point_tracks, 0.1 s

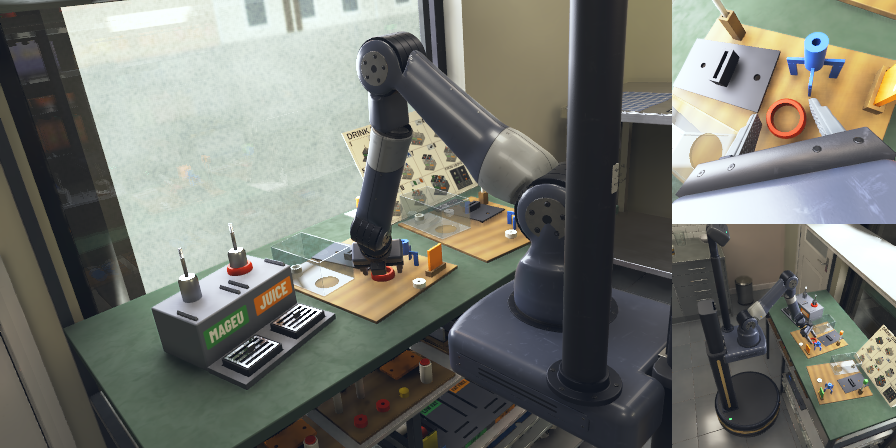R 111 108 1304, 18 43 89, 98 -8 -16, 71. Base. Camera 620, -13 -92 -37
0: (375.7, 248.6, 1.198)
1: (362.5, 269.2, 1.312)
2: (400.3, 266.5, 1.297)
base: (0.000, 0.000, 0.000)

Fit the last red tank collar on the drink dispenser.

0: (376.1, 250.1, 1.199)
1: (362.9, 270.5, 1.313)
2: (400.7, 267.8, 1.299)
